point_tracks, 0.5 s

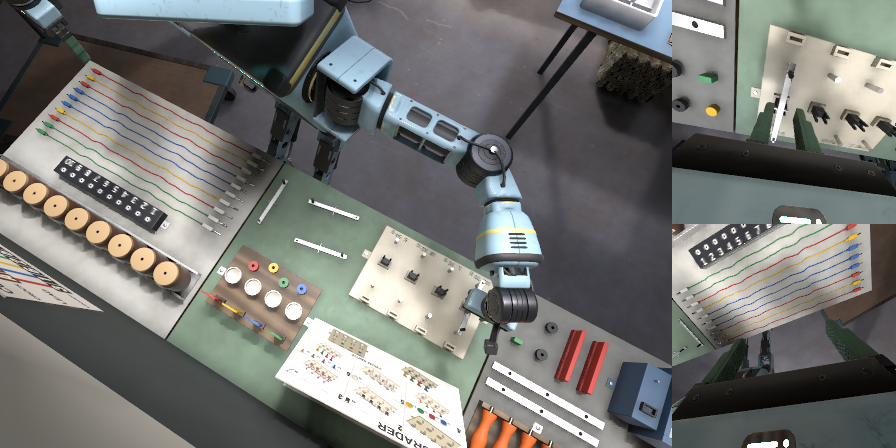R -626 -420 901, 1 31 95, -78 -60 20, 110. L 347 221 958, 0 30 95, -87 -47 15, 28. Base. Camera 1107, 0 -31 -95
0: (26.6, -2.0, 0.787)
1: (84.1, 56.7, 0.888)
2: (48.3, 28.4, 0.914)
10: (493.9, 307.7, 0.844)
11: (466.2, 307.2, 0.962)
12: (484.2, 317.0, 0.955)
base: (0.000, 0.000, 0.000)

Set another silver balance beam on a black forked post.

0: (26.7, -2.1, 0.787)
1: (84.1, 56.6, 0.888)
2: (48.4, 28.4, 0.914)
10: (493.9, 307.8, 0.844)
11: (466.1, 307.3, 0.962)
12: (484.1, 317.0, 0.955)
base: (-0.027, 0.018, 0.047)
